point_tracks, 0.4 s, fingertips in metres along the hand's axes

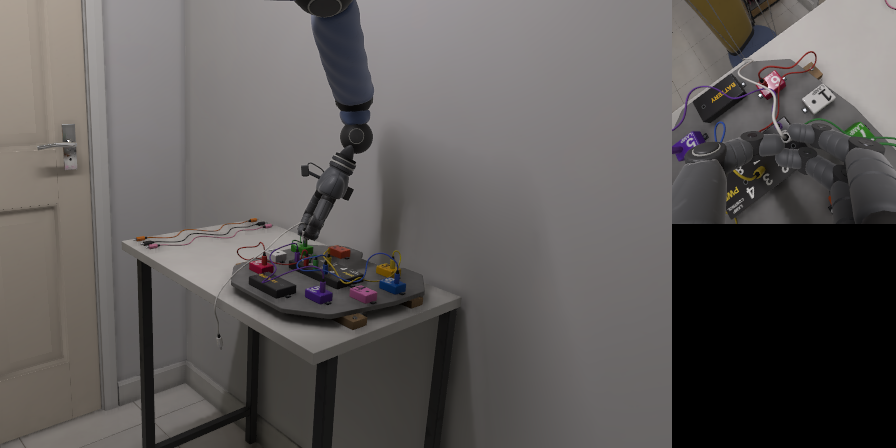R -70 32 1407, -45 89 8, -7 -13 99, 0, tips 0 -11 158, 15 13 161, -15 1 156. Base. Camera 1335, 6 -96 -27
0: (328.0, 191.3, 1.397)
1: (305.4, 237.3, 1.397)
2: (305.2, 236.0, 1.417)
3 thumb: (0.000, -0.011, 0.158)
4 index: (0.015, 0.013, 0.161)
5 middle: (-0.015, 0.001, 0.156)
base: (0.000, 0.000, 0.000)

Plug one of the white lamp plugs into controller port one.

0: (327.4, 192.6, 1.398)
1: (305.2, 238.8, 1.399)
2: (305.0, 237.5, 1.419)
3 thumb: (0.000, 0.001, 0.152)
4 index: (0.015, -0.007, 0.149)
5 middle: (-0.015, -0.003, 0.154)
